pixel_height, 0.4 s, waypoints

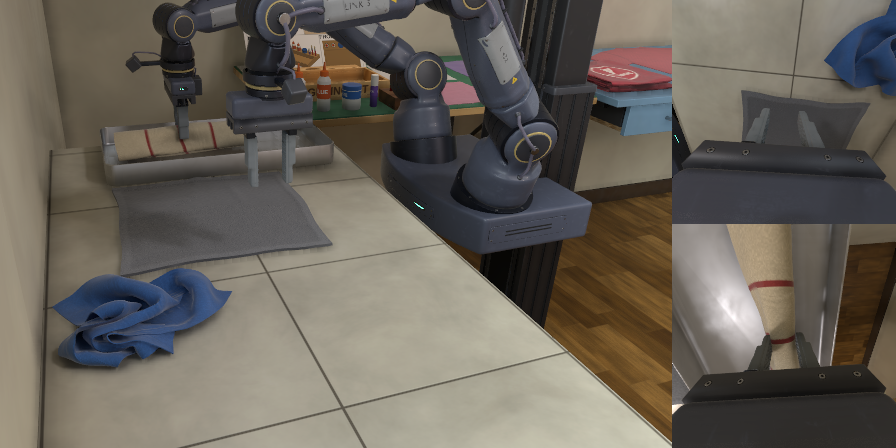R -316 430 1306, -2 100 5, -37 -6 93, 33. L -83 343 847, 0 100 0, -93 0 -37, 40. Base. Camera 480, 2 44 90, 100 -3 0

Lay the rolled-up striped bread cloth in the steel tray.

R180129043500500500496 L270175136 B500500500
